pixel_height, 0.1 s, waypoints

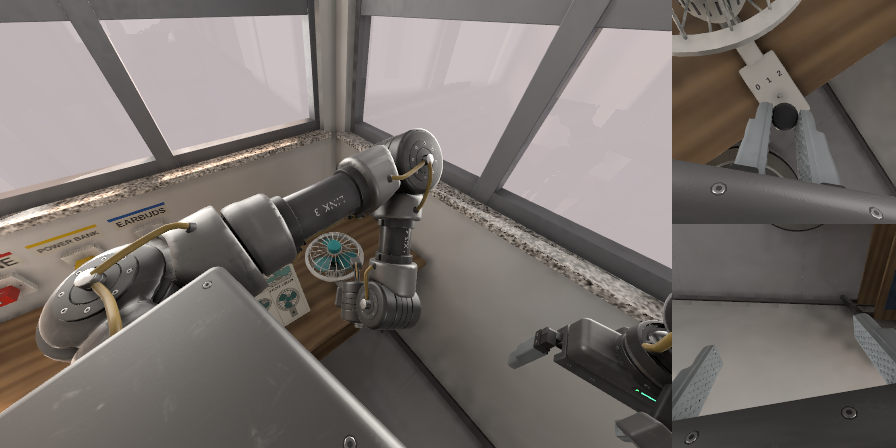R 312 373 56, 0 100 0, -77 0 64, 110. L 65 600 304, 9 88 47, 98 0 -18, 20. Base. Head 40 45. Camera 709, 0 70 71, 100 0 0

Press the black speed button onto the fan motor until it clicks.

R567391336 L357304072500500500480 B500500500 E497501
